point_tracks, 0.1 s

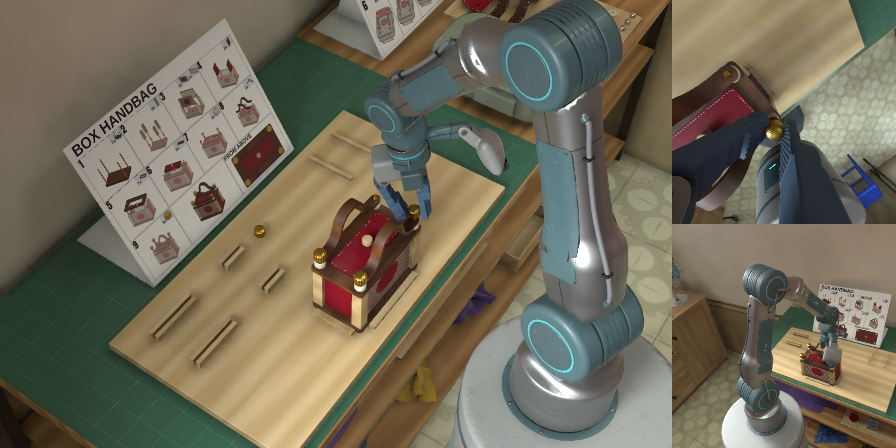R 142 -25 1632, 20 62 76, 98 -14 -15, 21. Camera 1404, 0 -65 -76
0: (409.3, 160.2, 1.542)
1: (407.5, 210.0, 1.635)
2: (431.7, 206.5, 1.629)

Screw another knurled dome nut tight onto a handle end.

0: (408.4, 163.2, 1.546)
1: (413.7, 211.7, 1.638)
2: (425.5, 209.9, 1.635)
